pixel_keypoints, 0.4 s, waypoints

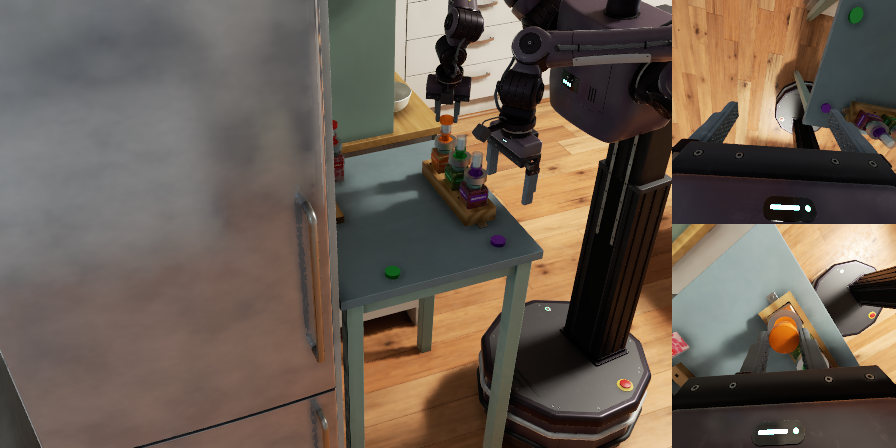R 294 -284 2005, 6 66 74, 98 10 -17, 36. L 348 -83 1521, 3 80 61, -42 -54 73, 110. Base. Camera 2058, -3 -80 -60

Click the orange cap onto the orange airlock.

R611285504605342499612342502 L677360500652414500690462500 B500499500
